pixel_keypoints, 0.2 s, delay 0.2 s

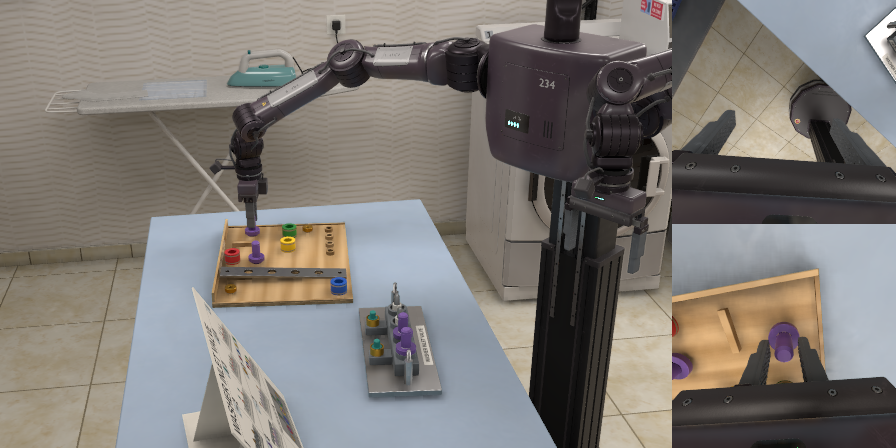R -220 -11 2316, 2 91 42, 5 -42 91, 32. L 442 49 1471, 2 91 42, -67 -30 68, 110. Base. Camera 1861, -2 -91 -42

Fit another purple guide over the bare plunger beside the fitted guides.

R413429500414495504416488496 L770443500 B500500500
